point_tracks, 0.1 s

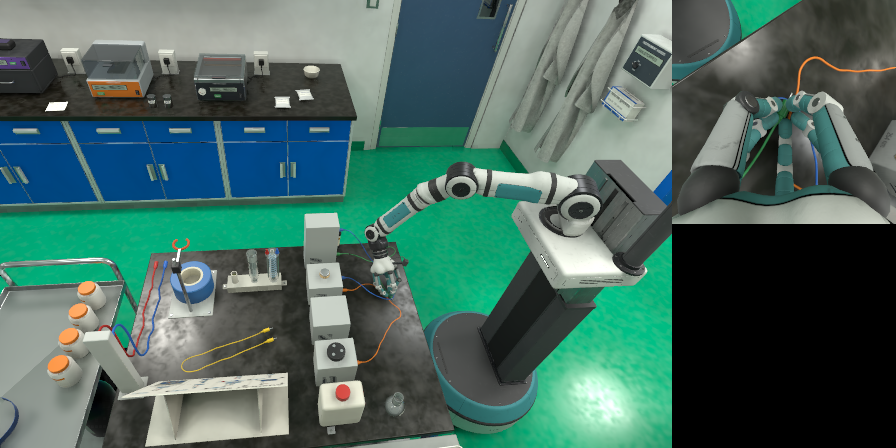R 214 274 1602, 23 96 14, -97 23 -5, 17, tips 0 -17 146, 17 -6 147, 10 14 147, -7 13 145, -13 -6 145. Base. Camera 1330, 8 -70 -71
0: (381.6, 262.6, 1.586)
1: (392.2, 289.7, 1.603)
2: (383.4, 291.9, 1.601)
3: (0.000, -0.017, 0.146)
4: (0.017, -0.006, 0.147)
5: (0.010, 0.014, 0.147)
6: (-0.007, 0.013, 0.145)
7: (-0.013, -0.006, 0.145)
base: (0.000, 0.000, 0.000)

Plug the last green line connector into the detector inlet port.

0: (381.6, 263.5, 1.589)
1: (391.6, 290.7, 1.606)
2: (384.3, 292.6, 1.604)
3: (0.000, -0.013, 0.146)
4: (0.012, -0.004, 0.147)
5: (0.007, 0.010, 0.147)
6: (-0.007, 0.010, 0.147)
7: (-0.017, -0.006, 0.147)
